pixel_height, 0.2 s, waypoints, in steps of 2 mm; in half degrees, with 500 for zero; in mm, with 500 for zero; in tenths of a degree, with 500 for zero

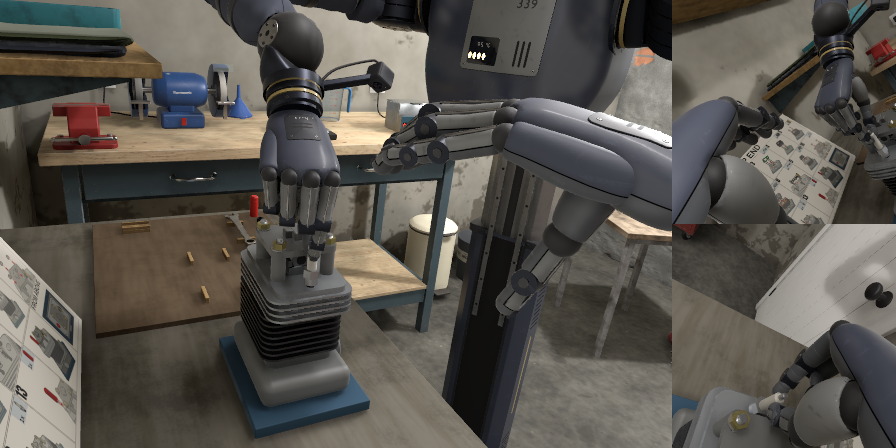R -9 217 491, 1 100 -5, 21 -6 -98, 0, tips 13 38 124, 16 57 125, 6 45 64, -10 41 56, -22 41 51. L 91 120 319, -51 76 40, 60 65 -47, 96, tips 15 12 123, 21 -106 124, 4 -107 125, -13 -107 121, -28 -103 103. Base. Camera 1286, 3 36 93, 100 -7 0

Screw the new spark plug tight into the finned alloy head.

R311243535500532500500t504516494i503482493m500500500r499501500l500500500 L456224583500500500500t500499501i500500500m500501500l500498500 B500500500
